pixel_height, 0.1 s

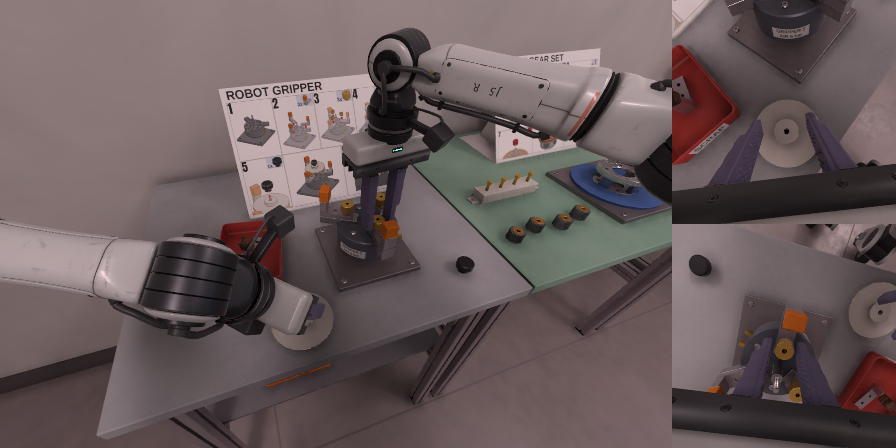R 77 348 387, 0 100 0, -91 0 -42, 33. L -61 416 256, 22 86 45, 90 0 -44, 60. Head -1 43. Camera 476, 0 68 73, 100 0 0

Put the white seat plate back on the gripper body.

R377218127500500500467 E499500
